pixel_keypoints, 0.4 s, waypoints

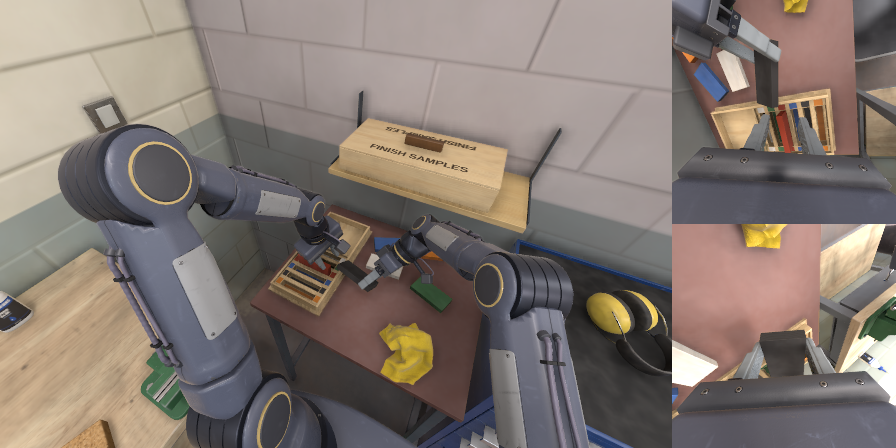R 93 162 788, -62 64 45, -53 8 -84, 57. L -21 91 739, 20 57 80, -71 65 -28, 40. Base. Camera 777, 0 -71 -70

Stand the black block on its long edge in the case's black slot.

R562548500530583469521583475 L482517459486563468504540463 B500500500
